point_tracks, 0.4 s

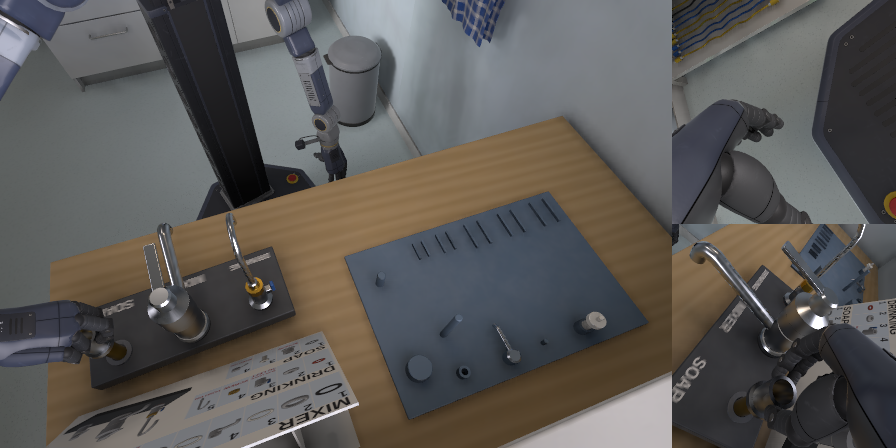R -368 166 561, 1 50 87, 93 -32 18, 24, tips 15 27 124, 23 66 125, 6 67 124, -10 43 56, -22 42 51. L -41 -192 1348, -27 9 96, -50 -87 -6, 96, tips 15 12 123, 21 -106 124, 4 -106 125, -13 -107 122, -28 -104 102. Base. Camera 1505, 0 -50 -86
0: (25.1, 311.6, 0.457)
1: (67.0, 342.1, 0.557)
2: (98.8, 330.7, 0.565)
3: (0.015, 0.027, 0.124)
4: (0.023, 0.066, 0.125)
5: (0.006, 0.067, 0.124)
6: (-0.010, 0.043, 0.056)
7: (-0.022, 0.042, 0.051)
10: (332.3, 160.0, 1.233)
11: (315.1, 154.0, 1.345)
12: (331.5, 182.9, 1.352)
13: (0.015, 0.012, 0.123)
14: (0.021, -0.106, 0.124)
15: (0.004, -0.106, 0.125)
16: (-0.013, -0.107, 0.122)
17: (-0.028, -0.104, 0.102)
base: (0.000, 0.000, 0.000)

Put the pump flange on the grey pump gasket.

0: (33.2, 314.0, 0.470)
1: (77.4, 341.5, 0.571)
2: (98.3, 334.0, 0.576)
3: (0.018, 0.053, 0.115)
4: (0.022, 0.052, 0.121)
5: (0.006, 0.056, 0.120)
7: (-0.021, 0.042, 0.051)
10: (332.4, 160.0, 1.233)
11: (315.1, 154.0, 1.345)
12: (331.5, 182.9, 1.352)
